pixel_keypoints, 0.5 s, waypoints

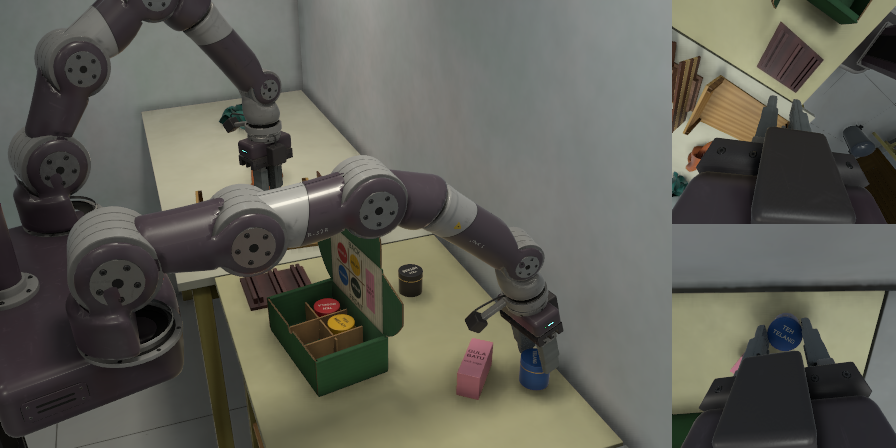R 334 215 1175, 31 76 57, 45 41 -79, 48. L -133 -58 1417, 4 89 46, -74 33 -58, 21. Base. Camera 821, -4 -88 -47

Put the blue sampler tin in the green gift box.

R628572442629642444654674445 L428371500 B500500500
